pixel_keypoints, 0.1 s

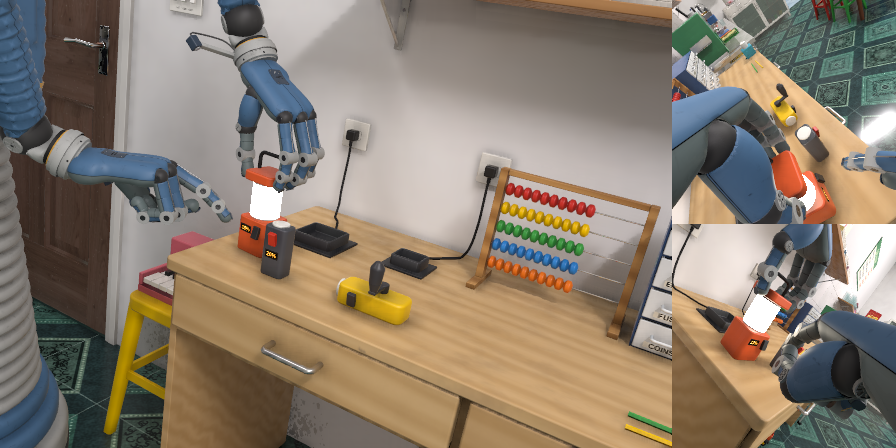R -306 24 1185, 36 88 31, 93 -35 -10, 0, tips 56 124 151, 50 176 193, 9 65 103, -19 60 95. L -138 -101 1246, -16 94 31, -77 -32 56, 74, tips 27 -22 198, 37 -122 199, 7 -122 199, -22 -119 194. Camera 489, 16 -94 -32

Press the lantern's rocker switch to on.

R293412482318502483327497483t500500500i500500500m500500500r500500500 L439317494413397497451417492t500506500i500492500m500491500r500489500
